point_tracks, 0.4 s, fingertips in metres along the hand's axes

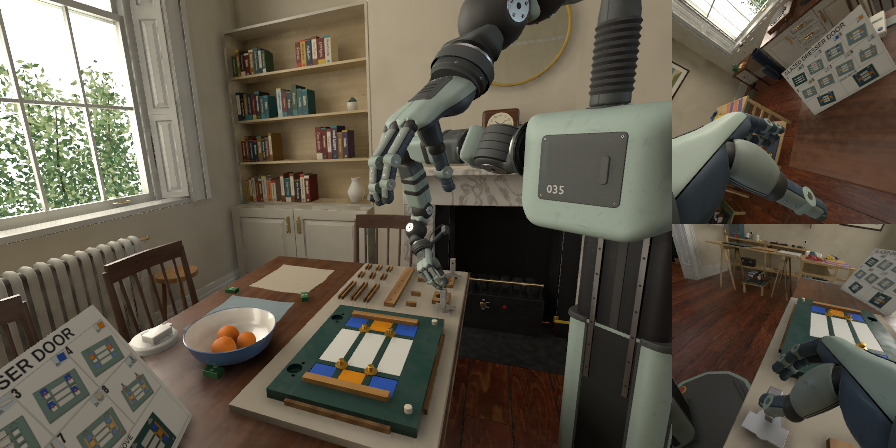R 320 176 1053, 58 80 -18, -56 22 -80, 27, tips 13 20 105, 20 59 106, 6 59 106, -8 34 55. L 87 -40 393, 6 97 23, 90 -15 42, 81, tips 13 10 103, 18 -89 104, 3 -89 105, -11 -90 102. Base. Camera 539, -6 -97 -23
0: (417.4, 249.4, 1.075)
1: (444.7, 279.3, 1.072)
2: (439.8, 284.9, 1.034)
3 thumb: (0.013, 0.020, 0.105)
4 index: (0.020, 0.059, 0.106)
5 middle: (0.006, 0.059, 0.106)
6 ring: (-0.008, 0.034, 0.055)
10: (412.2, 72.0, 0.366)
11: (447.7, 182.7, 0.414)
12: (374.7, 192.6, 0.372)
13 thumb: (0.013, 0.010, 0.103)
14 index: (0.018, -0.089, 0.104)
15 middle: (0.003, -0.089, 0.105)
16 ring: (-0.011, -0.090, 0.102)
base: (0.000, 0.000, 0.000)

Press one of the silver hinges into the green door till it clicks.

0: (417.0, 257.3, 1.081)
1: (443.7, 287.6, 1.076)
2: (439.4, 292.7, 1.044)
3 thumb: (0.013, 0.024, 0.105)
4 index: (0.019, 0.054, 0.106)
5 middle: (0.006, 0.055, 0.106)
6 ring: (-0.008, 0.034, 0.056)
10: (412.3, 71.8, 0.367)
11: (447.8, 182.2, 0.415)
12: (375.1, 192.1, 0.373)
